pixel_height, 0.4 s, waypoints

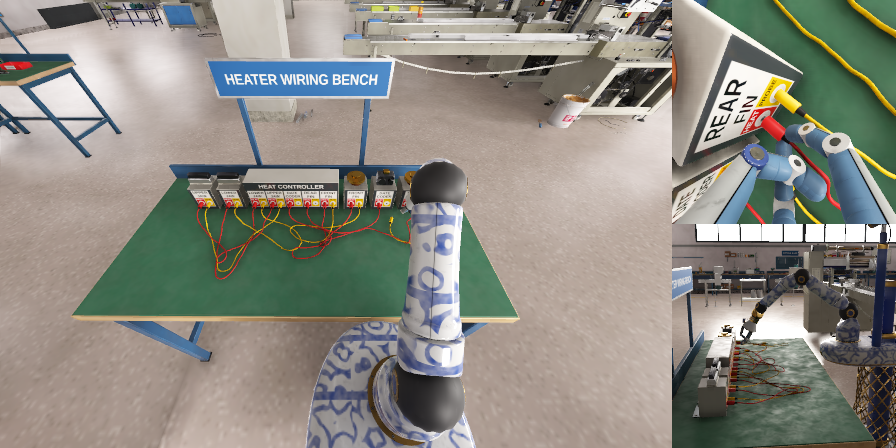R 307 667 674, 0 86 50, 2 50 -86, 16, tips 0 28 100, 9 5 146, -9 5 146. Base. Head 0 49. Camera 712, 0 75 66, 100 0 0

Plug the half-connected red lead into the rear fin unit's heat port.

R407204047500500500488t500500500i490495495m510496495 B500500500
